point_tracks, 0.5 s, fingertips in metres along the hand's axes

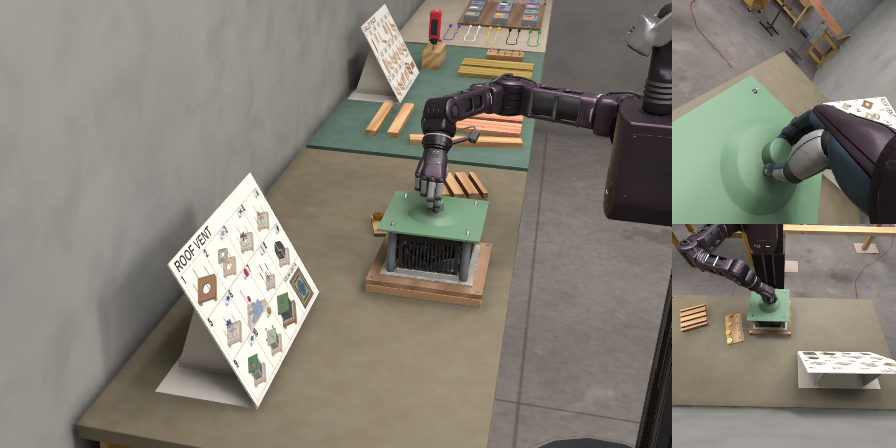R 217 -46 1927, -3 90 43, -23 42 -88, 29, tips 15 17 106, 18 59 106, 4 57 106, -8 34 55, -17 33 50. Base. Camera 951, 2 -90 -43
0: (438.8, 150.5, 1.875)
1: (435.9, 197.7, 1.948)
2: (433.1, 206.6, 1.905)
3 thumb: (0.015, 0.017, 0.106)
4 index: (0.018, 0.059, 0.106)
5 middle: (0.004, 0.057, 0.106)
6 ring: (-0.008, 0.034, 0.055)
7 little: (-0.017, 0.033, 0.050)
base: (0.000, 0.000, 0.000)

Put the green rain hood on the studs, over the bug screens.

0: (438.4, 156.1, 1.880)
1: (435.0, 204.3, 1.946)
2: (433.1, 210.5, 1.917)
3 thumb: (0.015, 0.040, 0.100)
4 index: (0.017, 0.050, 0.104)
5 middle: (0.004, 0.045, 0.102)
6 ring: (-0.008, 0.034, 0.056)
